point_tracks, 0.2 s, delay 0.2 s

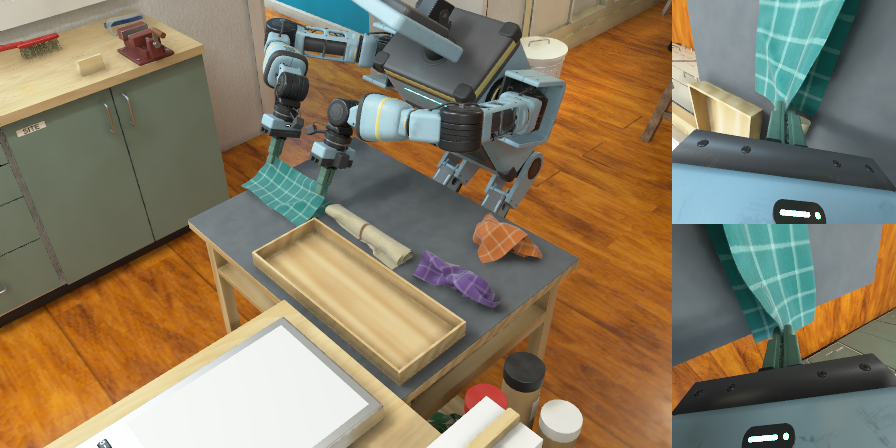R -176 -180 1831, -29 90 33, -70 4 -71, 2. L -37 -88 1699, -30 90 33, 71 -2 71, 2. Base. Camera 1890, -6 -79 -62
0: (283.1, 117.0, 1.792)
1: (274.9, 158.2, 1.839)
2: (268.8, 158.0, 1.824)
10: (334.5, 145.3, 1.660)
11: (323.7, 188.9, 1.707)
12: (317.5, 188.8, 1.691)
base: (0.000, 0.000, 0.000)

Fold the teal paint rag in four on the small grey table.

0: (289.7, 125.4, 1.820)
1: (279.8, 165.8, 1.865)
2: (273.3, 165.1, 1.847)
10: (340.6, 153.5, 1.689)
11: (328.4, 196.3, 1.732)
12: (321.8, 195.8, 1.714)
